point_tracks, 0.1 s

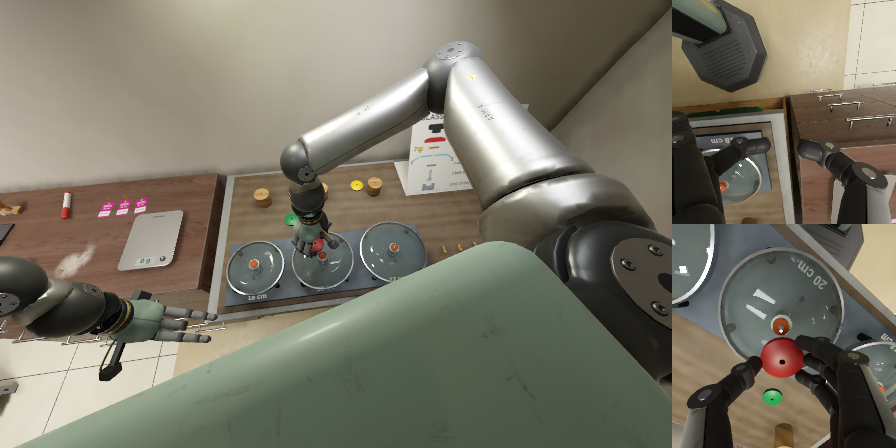R -65 56 673, -1 51 86, -68 62 -38, 47, tips 0 -34 145, 23 22 147, 0 30 147, -23 20 147. L -395 243 530, 0 51 86, -100 -3 2, 27, tips 0 23 129, 23 -102 130, 0 -21 130, -23 -103 129. Base. Camera 736, 0 -51 -86
0: (310.2, 220.7, 0.570)
1: (321.2, 234.4, 0.685)
2: (305.3, 249.0, 0.660)
3: (0.000, -0.034, 0.145)
4: (0.023, 0.022, 0.147)
5: (0.000, 0.030, 0.147)
6: (-0.023, 0.020, 0.147)
10: (128.0, 318.6, 0.427)
11: (158.5, 325.2, 0.530)
12: (177.9, 326.1, 0.530)
13: (0.000, 0.023, 0.129)
14: (0.023, -0.102, 0.130)
15: (0.000, -0.021, 0.130)
16: (-0.023, -0.103, 0.129)
base: (0.000, 0.000, 0.000)

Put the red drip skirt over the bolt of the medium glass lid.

0: (310.2, 221.2, 0.572)
1: (319.5, 236.4, 0.684)
2: (307.2, 247.7, 0.665)
3: (0.000, -0.030, 0.144)
4: (0.023, 0.020, 0.147)
5: (0.000, 0.027, 0.146)
6: (-0.023, 0.018, 0.146)
10: (127.9, 318.6, 0.426)
11: (158.4, 325.2, 0.530)
12: (177.9, 326.0, 0.530)
14: (0.023, -0.103, 0.129)
15: (0.000, -0.022, 0.130)
16: (-0.023, -0.102, 0.129)
